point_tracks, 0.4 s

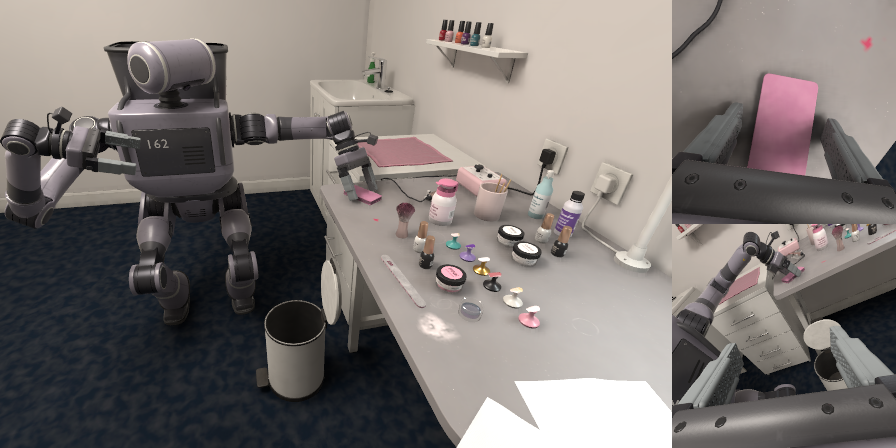R -487 -164 889, 89 10 44, 25 71 -66, 94. L 80 -98 1111, 34 93 15, -67 35 -65, 85. Camera 1229, 4 -86 -50
0: (71.1, 144.7, 0.836)
1: (134.1, 140.8, 0.926)
2: (128.9, 169.0, 0.852)
10: (348.5, 151.9, 1.093)
11: (350.6, 195.6, 1.076)
12: (372.5, 185.4, 1.145)

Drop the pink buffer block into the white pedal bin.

10: (348.4, 151.8, 1.092)
11: (355.1, 193.4, 1.089)
12: (368.3, 187.3, 1.130)
